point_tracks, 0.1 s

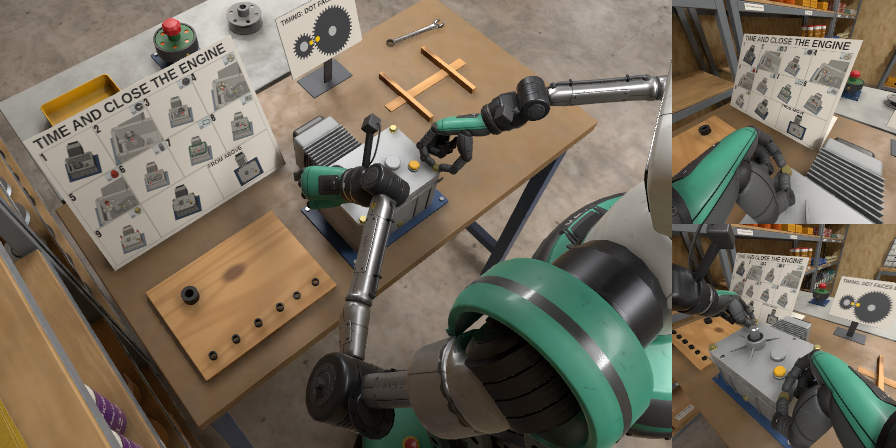R 192 -106 1126, -31 83 47, -83 -48 28, 2, tips 18 34 106, 19 58 107, 7 44 71, -10 40 63, -21 39 56. L -29 -91 1118, -2 -9 100, 100 -3 2, 1, tips 17 -35 105, 18 -58 108, 7 -44 70, -10 -40 63, -21 -39 56. Base. Camera 1926, 0 -50 -87
0: (459.0, 112.2, 1.069)
1: (438.4, 171.1, 1.122)
2: (428.5, 166.0, 1.129)
3: (0.018, 0.034, 0.106)
4: (0.019, 0.058, 0.107)
5: (0.007, 0.044, 0.071)
6: (-0.010, 0.040, 0.063)
7: (-0.021, 0.039, 0.056)
10: (319.5, 176.6, 0.998)
11: (325.3, 176.1, 1.118)
12: (314.3, 176.4, 1.117)
13: (0.017, -0.035, 0.105)
14: (0.018, -0.058, 0.108)
15: (0.007, -0.044, 0.070)
16: (-0.010, -0.040, 0.063)
17: (-0.021, -0.039, 0.056)
base: (0.000, 0.000, 0.000)

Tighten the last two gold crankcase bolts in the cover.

0: (468.1, 117.7, 1.064)
1: (438.2, 172.3, 1.123)
2: (430.7, 166.0, 1.130)
3: (0.019, 0.044, 0.101)
4: (0.021, 0.048, 0.102)
5: (0.007, 0.044, 0.069)
6: (-0.010, 0.040, 0.061)
7: (-0.021, 0.039, 0.054)
10: (308.5, 174.8, 1.000)
11: (325.1, 176.7, 1.118)
12: (315.2, 174.5, 1.120)
13: (0.020, -0.052, 0.096)
14: (0.022, -0.039, 0.095)
15: (0.007, -0.044, 0.068)
16: (-0.010, -0.040, 0.060)
17: (-0.020, -0.040, 0.054)
